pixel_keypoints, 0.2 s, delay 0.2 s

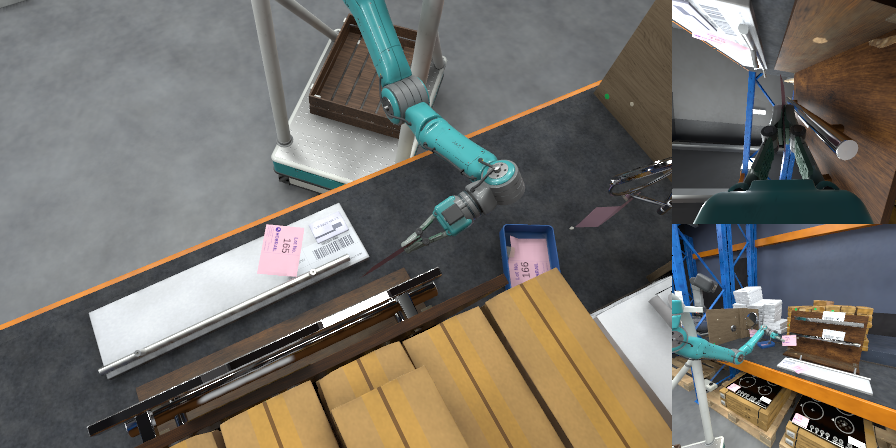R 156 46 1076, -82 57 12, 54 82 -21, 0. Camera 2060, -1 -44 -90

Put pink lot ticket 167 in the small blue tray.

R618482501567521502575537500
